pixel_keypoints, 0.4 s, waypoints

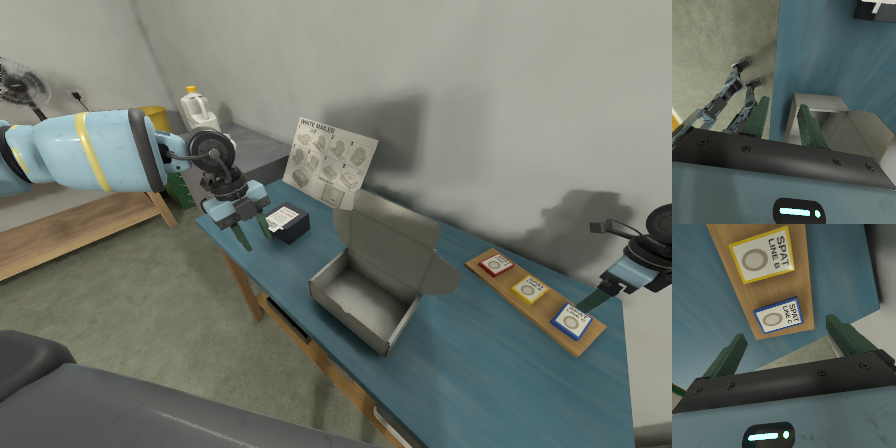R 588 158 504, 0 76 65, 88 -31 37, 110. L -179 35 510, 18 79 59, 72 -51 46, 40. Base. Camera 563, 0 -75 -66

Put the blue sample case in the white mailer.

R777596589727661573748619578 L397453500 B500500500
